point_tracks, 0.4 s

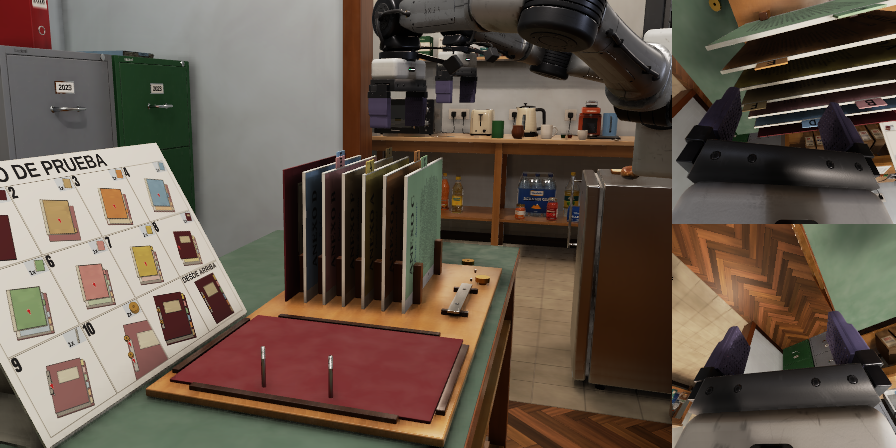R 284 -298 1523, 0 98 20, -66 15 -74, 94. L 110 -183 1138, 0 98 20, -66 15 -74, 94. Base. Camera 340, 0 -98 -20
0: (456.9, 44.3, 1.499)
1: (467.2, 96.7, 1.565)
2: (442.1, 96.9, 1.480)
10: (398.2, 49.1, 1.115)
11: (377.5, 120.3, 1.096)
12: (415.3, 118.3, 1.180)
base: (0.000, 0.000, 0.000)

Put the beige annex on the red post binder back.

0: (456.8, 44.3, 1.499)
1: (467.2, 96.7, 1.565)
2: (442.1, 96.9, 1.480)
10: (398.3, 49.1, 1.114)
11: (377.5, 120.3, 1.096)
12: (415.3, 118.3, 1.180)
base: (-0.014, -0.006, -0.140)
